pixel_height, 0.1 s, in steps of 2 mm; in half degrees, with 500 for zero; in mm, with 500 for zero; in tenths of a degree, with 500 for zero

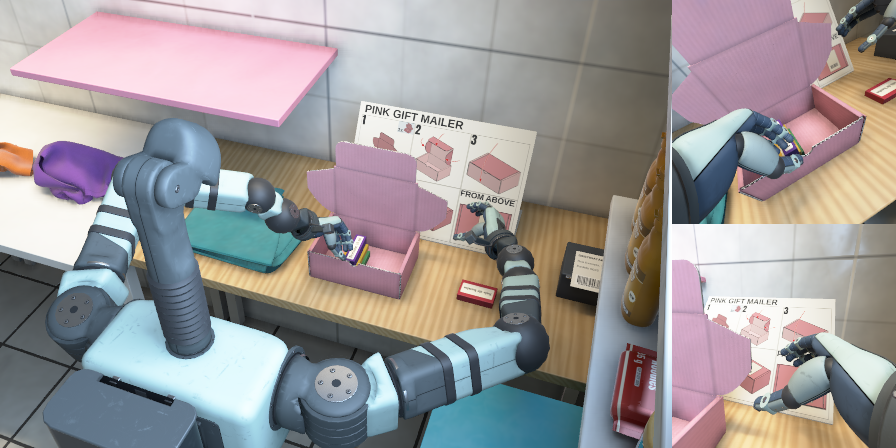R 255 969 1119, -59 55 60, 48 -36 80, 66, tips 12 0 105, 18 78 106, 4 79 106, -11 79 102. L -7 1012 1080, 44 88 -18, -36 -1 -93, 19, tips 13 -24 104, 17 -55 105, 3 -55 105, -11 -55 102. Base. Camera 1920, -2 65 76, 100 3 0

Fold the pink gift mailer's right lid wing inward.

R467216476496511514500t500500500i500500500m500500500r500499500 L344250454500500500501t500500500i500500500m500500500 B500500500
